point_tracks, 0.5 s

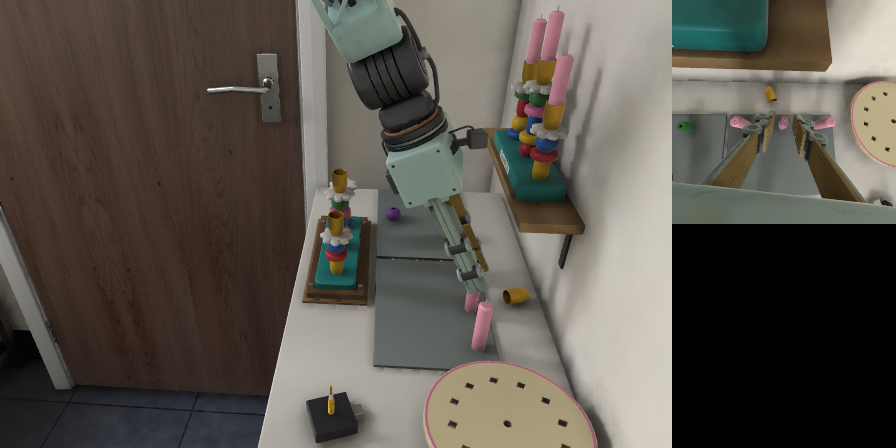R 215 70 828, 44 80 41, -21 53 -82, 36. Base. Camera 599, -1 -84 -54
0: (446.1, 205.1, 0.779)
1: (473.1, 257.4, 0.851)
2: (473.2, 279.2, 0.805)
base: (0.000, 0.000, 0.000)

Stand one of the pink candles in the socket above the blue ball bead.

0: (445.5, 207.8, 0.781)
1: (472.6, 264.1, 0.843)
2: (472.6, 277.0, 0.816)
base: (0.000, 0.000, -0.001)
